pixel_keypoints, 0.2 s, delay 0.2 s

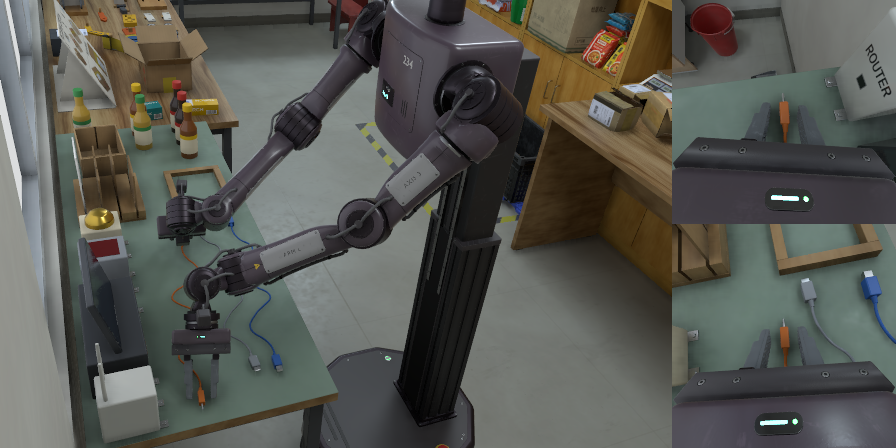R -392 28 1668, -23 24 94, 96 -8 26, 35. L -260 326 1277, 2 99 -13, -99 0 -15, 35. Base. Camera 1032, 9 -82 -57

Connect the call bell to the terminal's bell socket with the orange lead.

R346503504334521504356518504 L367656499351751500380749500 B500500500
